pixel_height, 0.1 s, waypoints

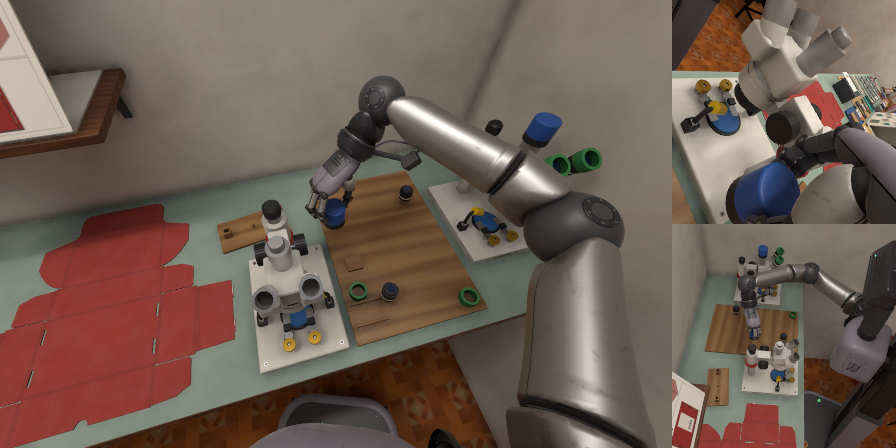R -5 409 330, 0 100 1, -82 0 -57, 37, tips 12 13 105, 21 63 106, 5 63 105, -9 36 47. Base. Camera 590, 0 81 59, 100 0 0

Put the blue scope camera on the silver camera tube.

R294193316501520500485t501516497i499493499m500492498r500499500 B500500500
